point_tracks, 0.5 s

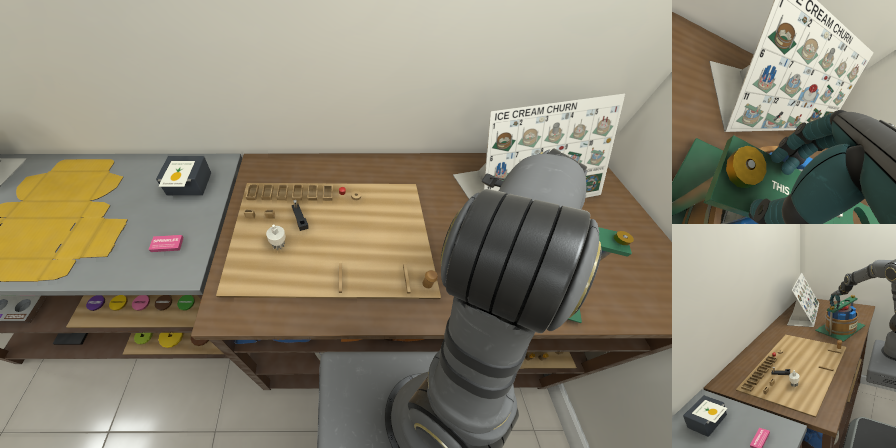R 386 -29 653, 0 61 79, 64 -61 47, 34, tips 13 16 105, 20 63 105, 6 62 105. Base. Head 0 52. Camera 1543, 0 -62 -79
0: (540.9, 168.2, 0.558)
1: (506.6, 217.2, 0.640)
2: (515.5, 202.7, 0.665)
3: (0.013, 0.016, 0.105)
4: (0.020, 0.063, 0.105)
5: (0.006, 0.062, 0.105)
base: (0.000, 0.000, 0.000)
head: (-0.001, 0.909)

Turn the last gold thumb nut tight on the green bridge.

0: (526.4, 165.4, 0.568)
1: (494.5, 213.9, 0.650)
2: (503.7, 199.9, 0.675)
4: (0.020, 0.062, 0.105)
5: (0.005, 0.062, 0.105)
head: (-0.003, 0.908)
